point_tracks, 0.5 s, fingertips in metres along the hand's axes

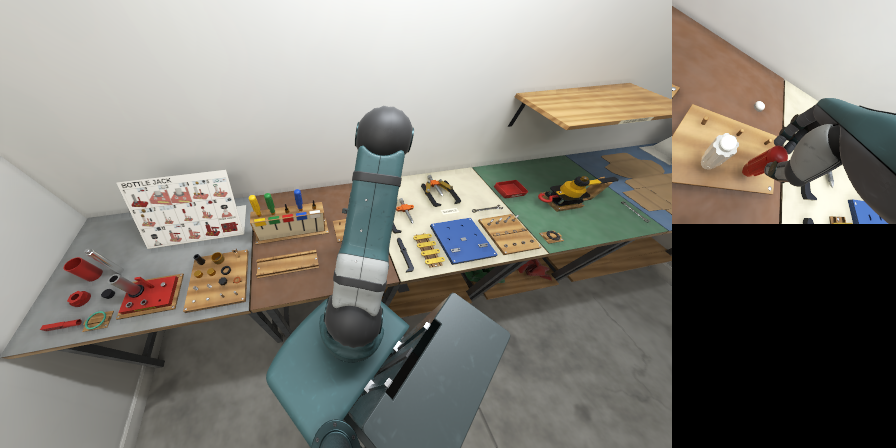R 123 -27 972, 0 62 79, 21 -77 60, 24, tips 15 28 125, 22 67 126, 4 67 125. Base. Head -46 52. Camera 866, 0 -62 -79
0: (366.3, 197.1, 0.878)
1: (362.6, 220.6, 0.959)
2: (363.9, 213.0, 0.985)
3 thumb: (0.015, 0.028, 0.125)
4 index: (0.022, 0.067, 0.126)
5 middle: (0.004, 0.067, 0.125)
base: (0.000, 0.000, 0.000)
head: (-0.799, 0.907)

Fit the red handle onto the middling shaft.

0: (366.3, 197.3, 0.879)
1: (362.4, 221.3, 0.958)
2: (364.0, 212.5, 0.988)
3 thumb: (0.015, 0.024, 0.125)
4 index: (0.022, 0.071, 0.126)
5 middle: (0.004, 0.069, 0.125)
head: (-0.798, 0.907)
